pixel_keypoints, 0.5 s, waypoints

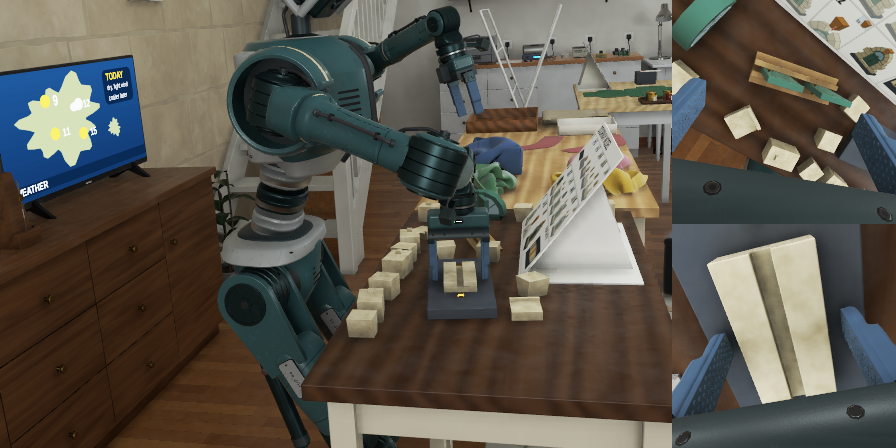R 233 92 1464, 7 96 26, -99 4 14, 81. L 307 -263 1787, 31 94 14, 15 9 -98, 110. Base. Camera 522, -7 -96 -26

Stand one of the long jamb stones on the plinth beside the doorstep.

R619462497650554497592556498 L616254500 B500500500
